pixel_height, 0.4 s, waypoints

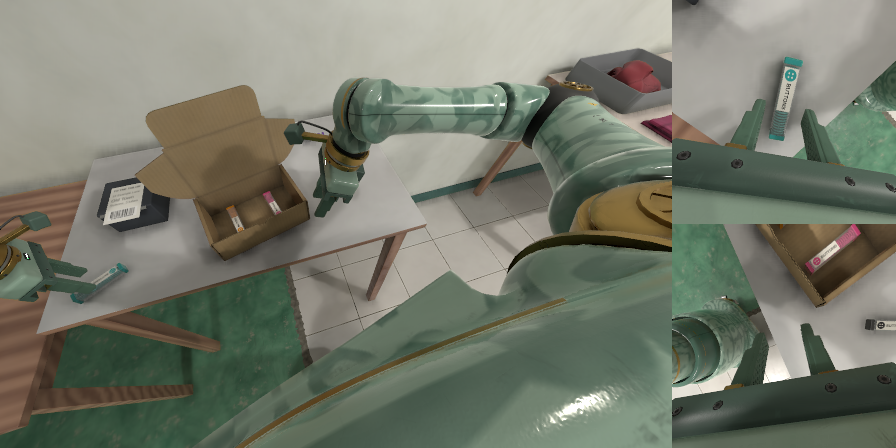R -33 388 304, -36 93 -3, -11 -1 99, 38. L -535 489 177, 14 98 15, 74 0 -68, 42. Base. Camera 537, 0 84 54, 100 0 0

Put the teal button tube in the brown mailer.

R319201150 L097281018500500500500 B500500500
